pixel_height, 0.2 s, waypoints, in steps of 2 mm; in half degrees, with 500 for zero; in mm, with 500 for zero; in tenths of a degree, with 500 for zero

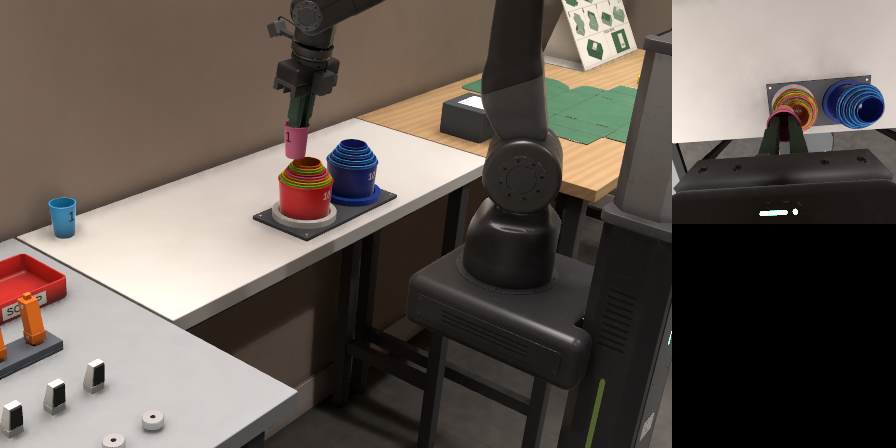R -34 499 1447, -13 99 9, 62 1 79, 12. Base. Camera 1478, 3 42 91, 100 -6 0

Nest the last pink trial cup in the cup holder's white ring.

R308124490500500500503 B500500500
